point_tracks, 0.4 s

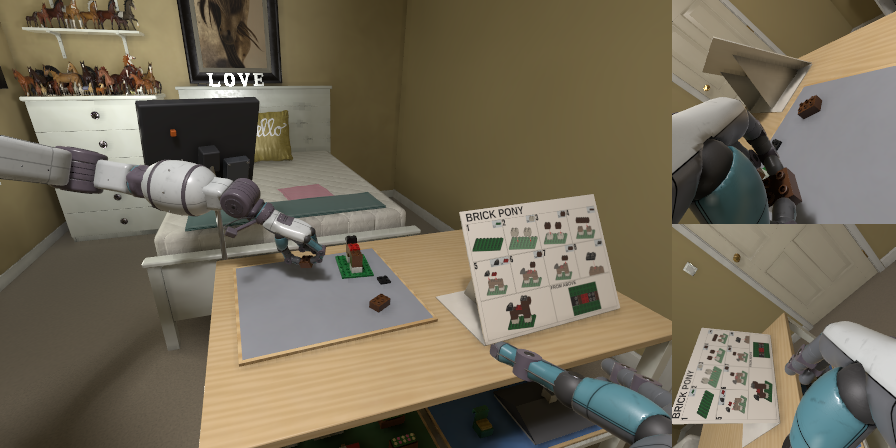R 249 157 364, -15 -16 98, 95 25 19, 119, tips 21 -14 152, 30 130 154, 6 130 155. L -78 107 928, 30 79 53, -93 12 34, 13, tips 24 -35 133, 26 -81 135, 8 -55 80. Base. Camera 541, 0 -92 -40
0: (695.0, 459.3, 0.247)
1: (508.6, 354.9, 0.351)
2: (613.2, 376.9, 0.377)
3: (0.021, -0.014, 0.152)
4: (0.030, 0.130, 0.154)
5: (0.006, 0.130, 0.155)
10: (291.1, 227.7, 0.864)
11: (301.7, 262.0, 0.933)
12: (312.3, 261.1, 0.922)
13: (0.024, -0.035, 0.133)
14: (0.026, -0.081, 0.135)
15: (0.008, -0.055, 0.080)
base: (0.000, 0.000, 0.000)

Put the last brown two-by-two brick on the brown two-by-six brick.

0: (696.1, 460.1, 0.247)
1: (509.6, 355.5, 0.352)
2: (613.9, 377.5, 0.377)
10: (334.2, 208.7, 0.897)
11: (339.4, 245.6, 0.957)
12: (346.2, 244.1, 0.957)
13: (0.026, -0.049, 0.127)
14: (0.029, -0.065, 0.128)
15: (0.008, -0.056, 0.079)
